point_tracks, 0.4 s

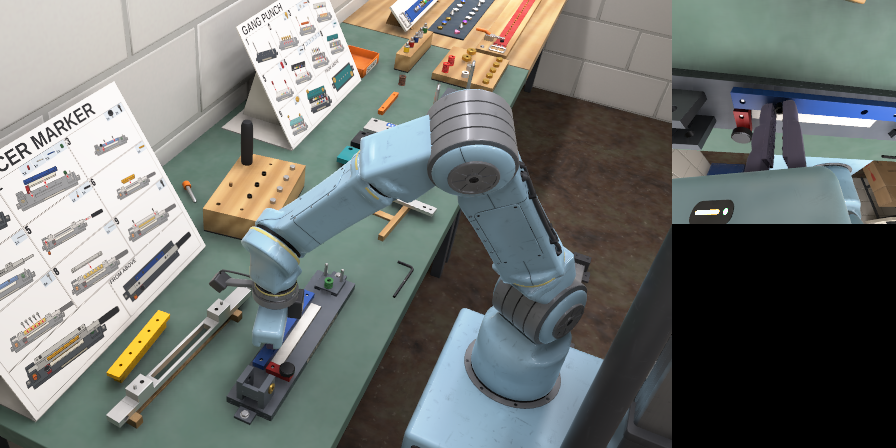R -99 177 1082, -9 78 62, 9 -61 79, 9. Base. Camera 1717, 9 -78 -62
0: (274.9, 279.0, 1.008)
1: (271.1, 340.9, 1.071)
2: (274.0, 327.6, 1.093)
base: (0.000, 0.000, 0.000)

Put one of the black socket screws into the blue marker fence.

0: (275.2, 278.5, 1.009)
1: (270.8, 343.9, 1.066)
2: (275.2, 323.7, 1.100)
